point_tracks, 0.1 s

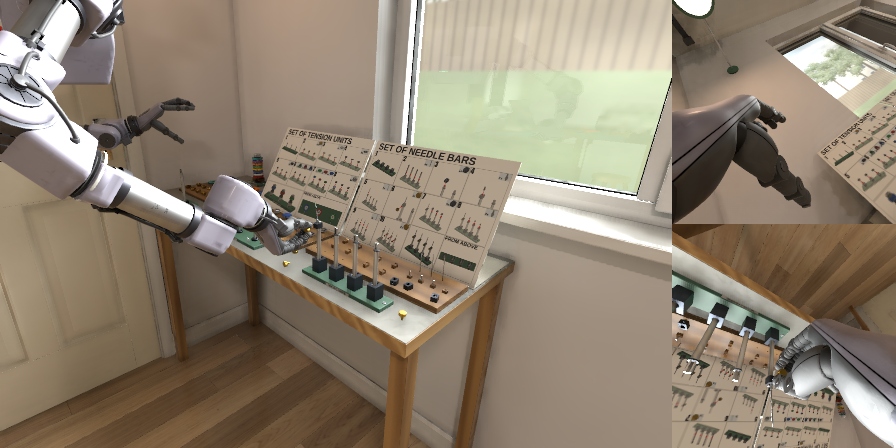R -65 12 835, 68 -20 71, -30 80 52, 7, tips 15 37 124, 21 58 125, 5 59 125, -12 43 56, -28 40 51. L -490 -325 1252, 84 22 49, -41 86 31, 96, tips 15 12 123, 26 -105 124, 5 -106 125, -16 -106 122, -40 -102 103. Base. Camera 434, 1 -94 -35
0: (259.8, 241.9, 0.750)
1: (306.5, 223.6, 0.828)
2: (303.2, 233.6, 0.842)
3: (0.015, 0.037, 0.124)
4: (0.021, 0.058, 0.125)
5: (0.005, 0.059, 0.125)
6: (-0.012, 0.043, 0.056)
7: (-0.028, 0.040, 0.051)
10: (144.4, 109.5, 1.193)
11: (179.4, 139.6, 1.270)
12: (189.6, 106.0, 1.234)
13: (0.015, 0.012, 0.123)
14: (0.026, -0.105, 0.124)
15: (0.005, -0.106, 0.125)
16: (-0.016, -0.106, 0.122)
17: (-0.040, -0.102, 0.103)
base: (0.000, 0.000, 0.000)

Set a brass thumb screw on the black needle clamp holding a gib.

0: (260.0, 240.8, 0.754)
1: (306.6, 224.0, 0.832)
2: (304.4, 231.3, 0.842)
3: (0.015, 0.042, 0.122)
4: (0.021, 0.056, 0.125)
5: (0.005, 0.055, 0.123)
6: (-0.012, 0.042, 0.056)
7: (-0.028, 0.040, 0.052)
10: (144.4, 109.4, 1.192)
11: (179.3, 139.5, 1.269)
12: (189.6, 106.0, 1.234)
